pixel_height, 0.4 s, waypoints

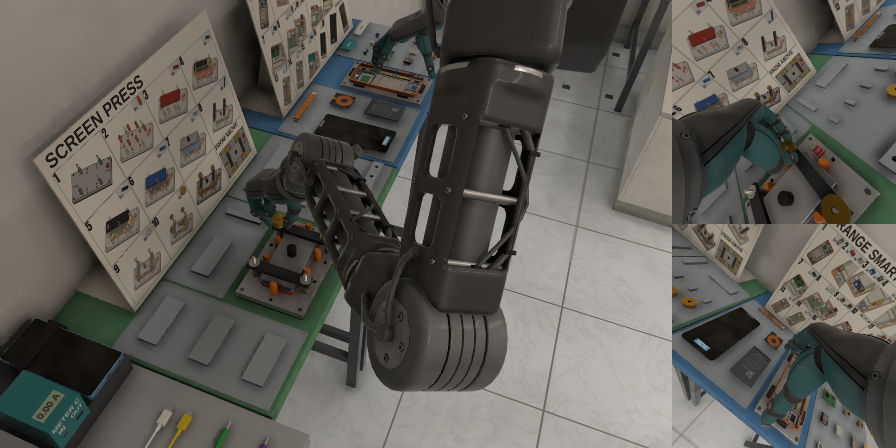R 158 711 1108, 0 100 0, -98 0 21, 96, tips 15 -12 123, 21 106 124, 4 106 125, -13 107 122. L -85 744 699, 0 100 -1, 78 0 -62, 14, tips 21 -32 124, 24 -64 125, 6 -58 124, -10 -42 57. Base. Camera 801, 1 73 68, 100 -2 0

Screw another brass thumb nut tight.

R404068091500500500500t500500500i500500500r500500500 L283215059501515499486t500460478i496522491m499518490r500499498 B500500500
